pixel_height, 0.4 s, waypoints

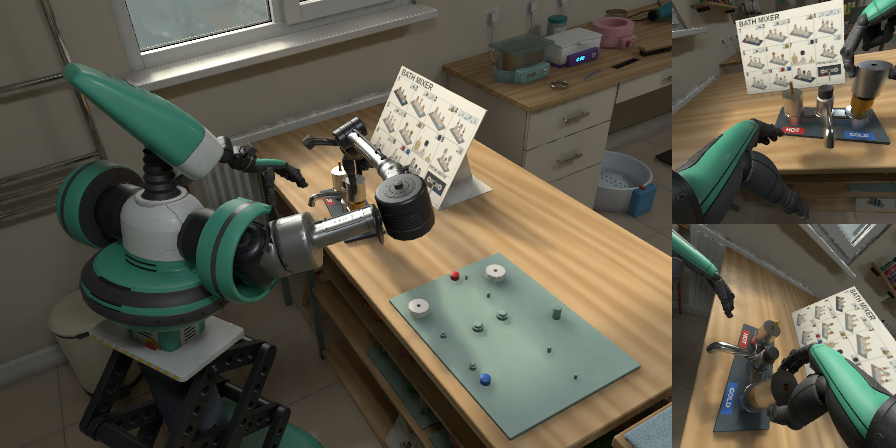R -25 780 1272, 2 100 0, 10 0 99, 45, tips 15 14 124, 24 74 125, 6 74 125, -10 43 56, -22 42 51. L -217 854 1362, 36 89 -29, -70 5 -72, 96, tips 15 12 123, 21 -106 124, 4 -106 125, -13 -107 122, -28 -104 102. Base. Camera 927, -6 58 81, 100 10 0

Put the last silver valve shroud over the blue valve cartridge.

R355188126500500500485t501517497i499493499m500490497r500500500l500500500 L288192073 B500500500
